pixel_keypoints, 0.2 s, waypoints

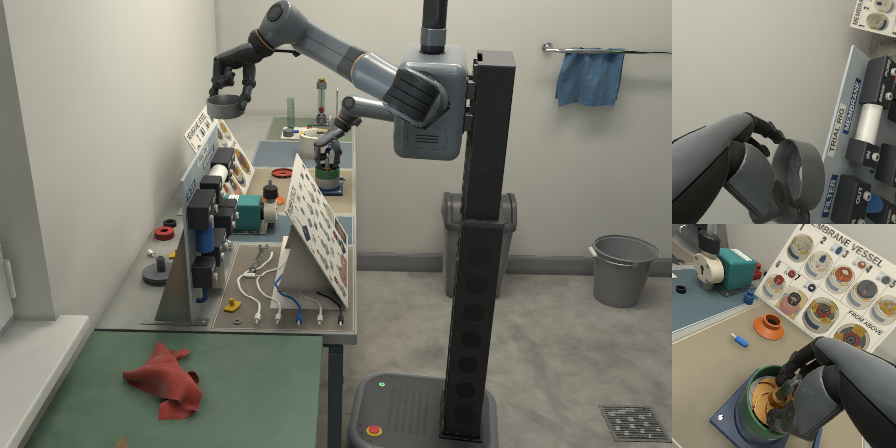R -29 -197 2538, 6 96 26, -99 9 -13, 17, tips 17 23 123, 26 69 125, 6 44 75, -13 40 67. L -246 -280 1670, -29 96 7, 85 29 -44, 51, tips 17 -2 124, 28 -95 125, 6 -45 63, -14 -43 56. Base. Camera 949, 1 -91 -41

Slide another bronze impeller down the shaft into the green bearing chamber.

R489365502498417502484418502t500501500i500502501m500500500r500500500 L405235501400316503380308499t503476500i498522500m500500500r500500500 B500500500
